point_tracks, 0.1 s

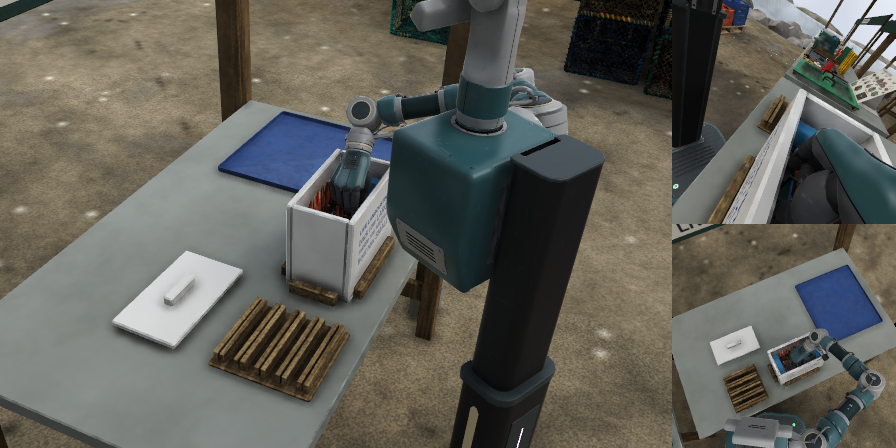R 51 -19 1605, 8 90 43, -39 43 -81, 9, tips 15 30 124, 15 63 125, 6 44 69, -9 41 61, -22 40 55. Base. Camera 1063, 4 -81 -58
0: (354.5, 163.6, 1.553)
1: (360.4, 211.5, 1.617)
2: (355.6, 217.0, 1.593)
3: (0.015, 0.030, 0.124)
4: (0.015, 0.063, 0.125)
5: (0.006, 0.044, 0.069)
6: (-0.009, 0.041, 0.061)
7: (-0.022, 0.040, 0.055)
base: (0.000, 0.000, 0.000)

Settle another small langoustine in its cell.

0: (353.0, 164.0, 1.546)
1: (359.0, 211.9, 1.610)
2: (355.7, 215.9, 1.594)
3: (0.015, 0.034, 0.123)
4: (0.015, 0.060, 0.125)
6: (-0.010, 0.041, 0.062)
7: (-0.021, 0.040, 0.055)
